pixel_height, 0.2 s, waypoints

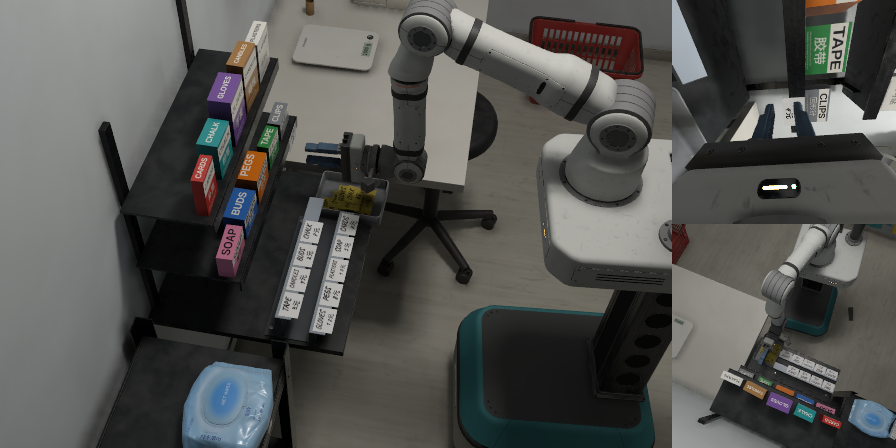R -57 1311 1325, -98 5 19, -5 -100 1, 27. Camera 1446, 0 76 65, 100 0 0

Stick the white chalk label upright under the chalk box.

R324165132497500489500
